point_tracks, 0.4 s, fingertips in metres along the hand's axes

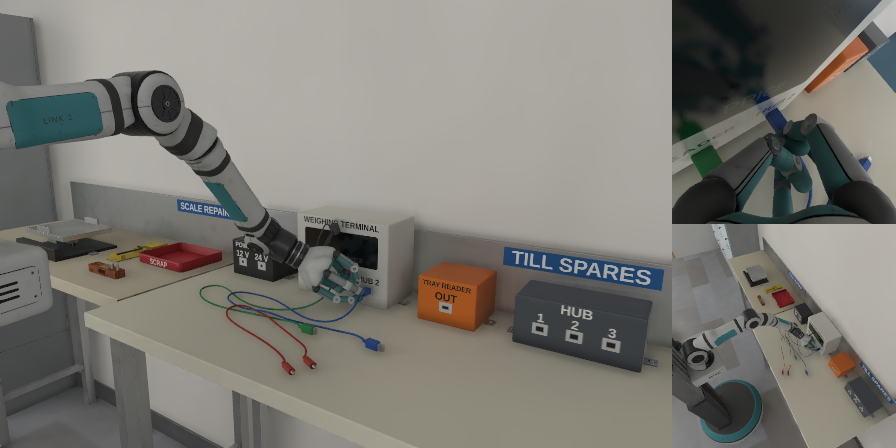R 54 151 1147, 86 50 9, -23 54 -81, 20, tips 0 31 94, -5 2 129, 5 7 141, -11 9 147, 16 6 112. Base. Camera 438, 0 -98 -21
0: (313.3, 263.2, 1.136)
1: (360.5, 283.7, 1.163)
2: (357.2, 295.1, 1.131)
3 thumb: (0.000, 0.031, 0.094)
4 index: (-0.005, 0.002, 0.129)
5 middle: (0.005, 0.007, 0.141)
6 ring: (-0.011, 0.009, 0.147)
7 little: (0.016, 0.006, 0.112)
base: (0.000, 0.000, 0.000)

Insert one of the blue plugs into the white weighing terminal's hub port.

0: (314.2, 262.6, 1.138)
1: (360.7, 284.9, 1.161)
2: (358.8, 292.1, 1.141)
3 thumb: (0.000, 0.028, 0.101)
4 index: (-0.017, 0.006, 0.113)
5 middle: (-0.011, -0.004, 0.127)
6 ring: (0.001, 0.000, 0.139)
7 little: (0.019, 0.006, 0.110)
